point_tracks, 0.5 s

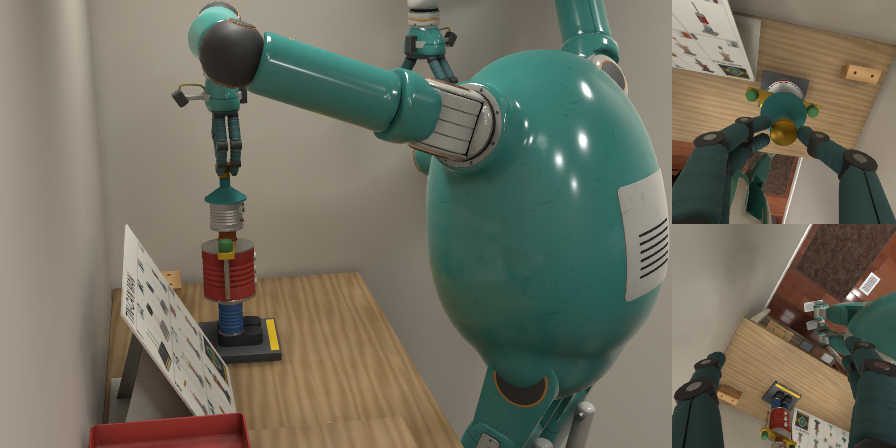R 170 -233 2159, 2 96 28, 70 18 -69, 126, tips 0 -75 146, 12 74 147, -12 74 147. L -189 -103 1896, 1 96 28, -28 -26 92, 28, tips 0 23 145, 12 -21 146, -12 -23 147. Base. Camera 745, -2 -96 -27
0: (423.2, 39.5, 2.125)
1: (395.4, 98.1, 2.209)
2: (452.3, 106.4, 2.108)
3: (0.000, -0.075, 0.146)
4: (0.012, 0.074, 0.147)
5: (-0.012, 0.074, 0.147)
10: (220.7, 92.0, 1.863)
11: (220.8, 159.4, 1.918)
12: (226.1, 165.4, 1.874)
13: (0.000, 0.023, 0.145)
14: (0.012, -0.021, 0.146)
15: (-0.012, -0.023, 0.147)
base: (0.000, 0.000, 0.000)

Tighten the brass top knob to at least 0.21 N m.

0: (423.1, 39.8, 2.125)
1: (395.3, 98.4, 2.209)
2: (452.2, 106.7, 2.108)
10: (220.0, 92.5, 1.862)
11: (209.2, 162.6, 1.899)
12: (236.5, 163.1, 1.892)
